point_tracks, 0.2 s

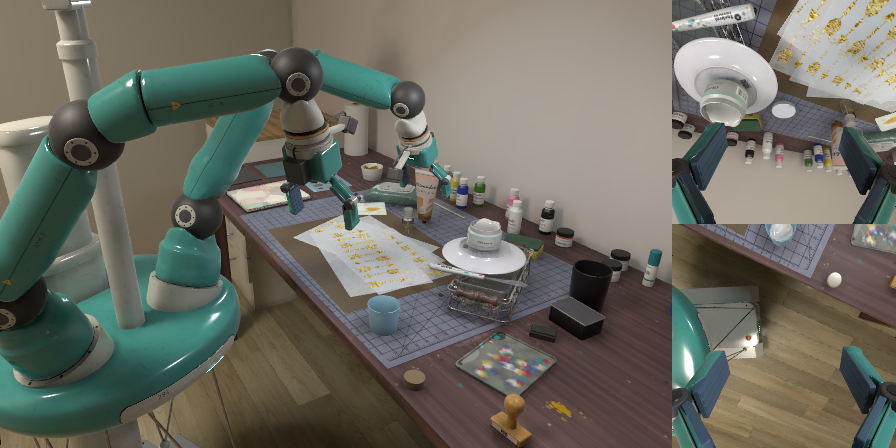R -19 -9 833, 15 80 58, 82 23 -52, 95. L 200 -77 1176, 27 70 66, -77 -26 59, 95. Camera 1443, -1 -91 -41
0: (309.9, 150.1, 0.763)
1: (294.8, 209.4, 0.863)
2: (353.7, 225.7, 0.803)
10: (415.5, 145.6, 1.097)
11: (402.9, 183.1, 1.210)
12: (447.9, 194.5, 1.142)

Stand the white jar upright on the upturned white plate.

0: (310.3, 150.3, 0.763)
1: (295.2, 209.6, 0.863)
2: (354.2, 225.9, 0.803)
10: (415.3, 145.2, 1.097)
11: (402.3, 182.7, 1.210)
12: (447.3, 194.3, 1.142)
